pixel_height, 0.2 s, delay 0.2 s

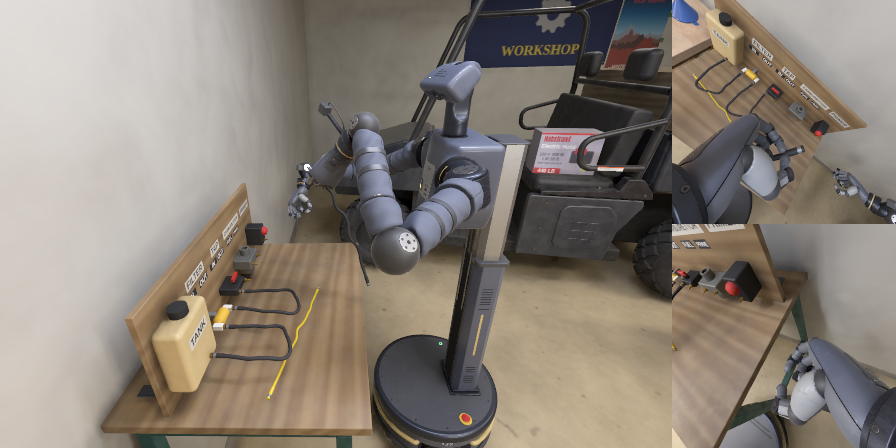R -151 580 1263, 45 64 -62, -88 42 -21, 10, tips 17 29 107, 17 65 108, 7 44 74, -10 40 66, -21 39 60. L -63 284 888, -25 53 81, 63 -55 55, 0, tips 18 -36 107, 19 -54 109, 7 -45 62, -10 -43 55, -22 -42 51. Base. Camera 655, -1 44 90, 100 2 0

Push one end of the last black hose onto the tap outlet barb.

R303216076500500500501t500500500i500501500m500500500r500500499l500500499 L301204310509457485500t501486492i503515491m500499500r500500500l500499499 B500500500
